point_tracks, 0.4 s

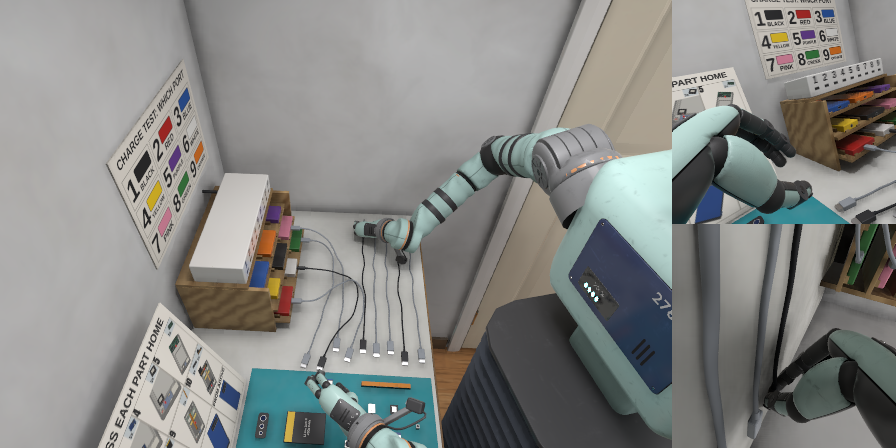R 83 5 1214, 4 -18 98, -100 -4 3, 0, tips 12 33 104, 13 50 106, 6 37 58. L -11 283 751, -17 -1 99, 84 52 15, 26, tips 13 -20 104, 18 -58 105, 4 -58 105. Base. Camera 875, 0 -70 -71
0: (365.0, 233.3, 1.096)
1: (367.1, 225.0, 1.214)
2: (360.2, 224.7, 1.215)
3: (0.012, 0.033, 0.104)
4: (0.013, 0.050, 0.106)
5: (0.006, 0.037, 0.058)
10: (341.3, 411.7, 0.633)
11: (339.8, 387.1, 0.754)
12: (318.3, 375.3, 0.748)
13: (0.013, -0.020, 0.104)
14: (0.018, -0.058, 0.105)
15: (0.004, -0.058, 0.105)
base: (0.000, 0.000, 0.000)

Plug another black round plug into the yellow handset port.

0: (365.0, 231.8, 1.094)
1: (367.2, 223.8, 1.212)
2: (360.2, 223.5, 1.212)
3: (0.012, 0.038, 0.103)
4: (0.014, 0.042, 0.103)
5: (0.006, 0.037, 0.055)
10: (341.2, 411.3, 0.633)
11: (339.8, 386.9, 0.755)
12: (318.1, 375.0, 0.748)
14: (0.018, -0.059, 0.105)
